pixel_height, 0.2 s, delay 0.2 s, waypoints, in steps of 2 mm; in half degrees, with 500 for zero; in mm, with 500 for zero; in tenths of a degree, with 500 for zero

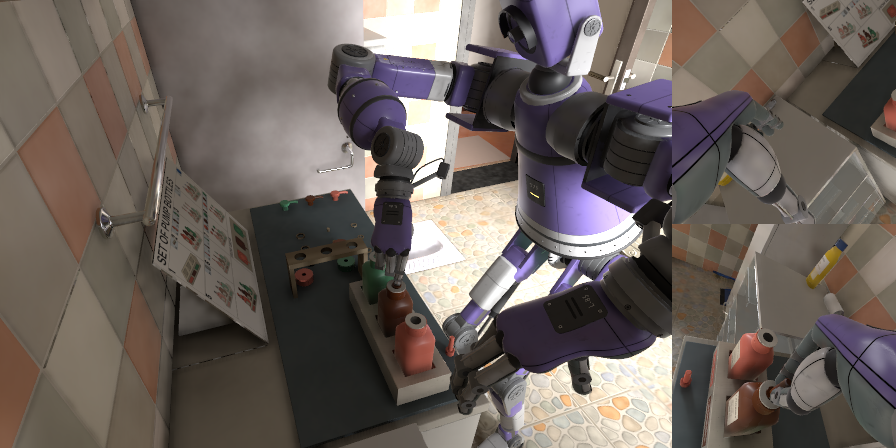R 84 491 534, 0 100 -3, -20 -2 -98, 0, tips 15 36 124, 16 55 126, 7 45 63, -10 42 56. L 169 375 243, 0 100 0, 100 0 -7, 96, tips 15 12 123, 21 -106 124, 4 -106 125, -13 -107 122. Base. Camera 1497, -3 57 82, 100 5 0

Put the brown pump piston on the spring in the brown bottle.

R396276501500500500500t501510497i502491496m500500500r500499501 L520381561500499500500 B499500500
